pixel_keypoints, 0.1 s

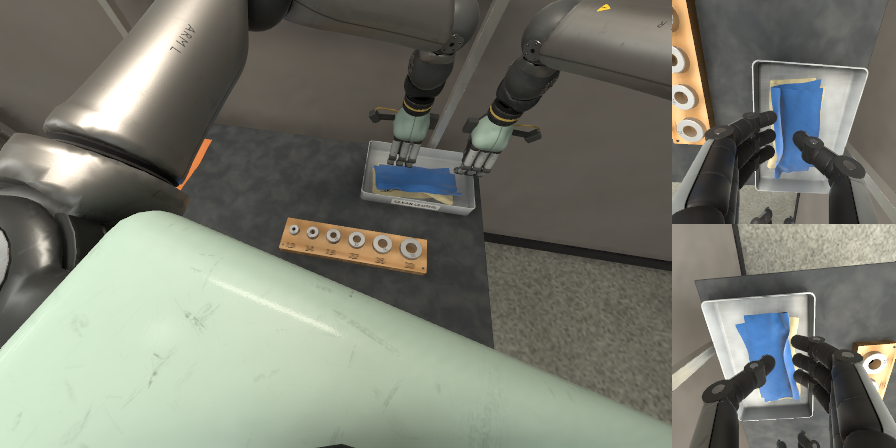R 339 -155 640, 0 45 90, -18 88 -44, 19, tips 0 -19 145, 23 17 147, 0 17 147, -23 17 147. L 169 -182 653, 0 44 90, 19 -88 43, 19, tips 0 19 145, 23 -17 147, 0 -17 147, -23 -17 147. Base. Camera 660, 0 -44 -90

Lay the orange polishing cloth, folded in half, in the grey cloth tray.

R649358512624402512623422508t500497500i500504499m500504500r500504500 L571338524561383522558402518t500503500i500497500m500497500r500497500 B500500500
